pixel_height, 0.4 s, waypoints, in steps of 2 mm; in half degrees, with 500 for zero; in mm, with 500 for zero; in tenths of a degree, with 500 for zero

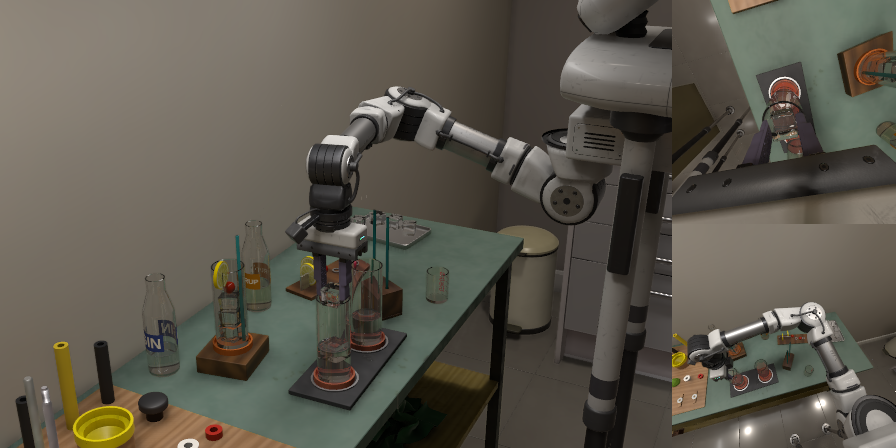R -12 660 1285, 1 100 -1, -88 2 47, 33. Base. Camera 1701, 0 39 92, 100 1 0

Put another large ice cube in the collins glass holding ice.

R332289520500501500515 B500500500
